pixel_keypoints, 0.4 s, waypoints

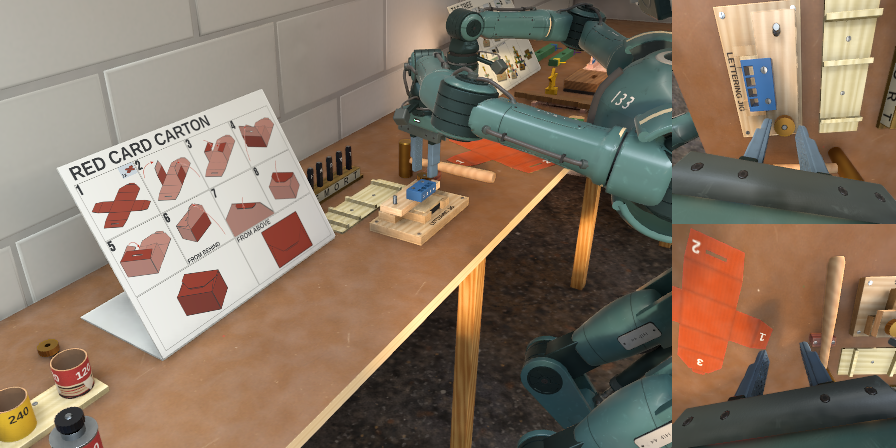R 275 -229 1466, 4 88 47, -40 45 -80, 44. L 180 -114 1342, 4 88 47, -60 -35 72, 34. Base. Camera 613, -4 -88 -47

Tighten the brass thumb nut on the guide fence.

R625266500 L588339505574421495600425513 B500500500
